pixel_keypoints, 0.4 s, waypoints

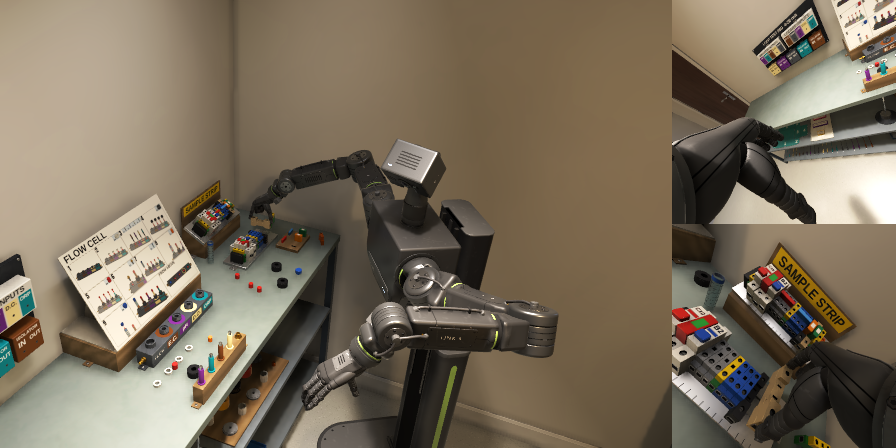R -291 -20 2181, -8 86 50, -96 -20 20, 52, tips 12 -5 105, 12 83 106, 5 37 53, -9 36 47, -18 35 43. L -9 336 1112, -8 86 50, 97 -4 22, 81, tips 13 10 103, 18 -89 104, 3 -90 105, -11 -90 102, -24 -88 86. Base. Camera 1193, 8 -87 -49

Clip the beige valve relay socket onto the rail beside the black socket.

R426463518432505518419500518t501520502i500483503m500500500r500499500l500500500 L499684500 B500500500
